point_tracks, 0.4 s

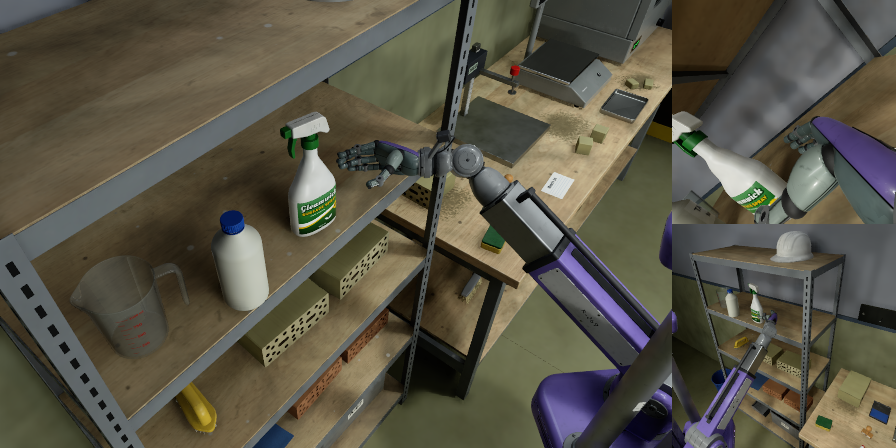R 43 -114 1139, -82 46 -33, -56 -59 58, 90, tips 15 -5 122, 21 99 120, 4 101 122, -13 101 119, -28 99 100. Camera 1300, -1 -70 -71
0: (400.7, 144.3, 1.179)
1: (371.6, 182.7, 1.107)
2: (340.5, 154.8, 1.171)
3: (0.015, -0.005, 0.122)
4: (0.021, 0.099, 0.120)
5: (0.004, 0.101, 0.122)
6: (-0.013, 0.101, 0.119)
7: (-0.028, 0.099, 0.100)

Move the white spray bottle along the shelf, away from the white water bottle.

0: (375.2, 156.0, 1.154)
1: (344.1, 196.3, 1.082)
2: (313.6, 167.2, 1.146)
7: (-0.028, 0.099, 0.099)
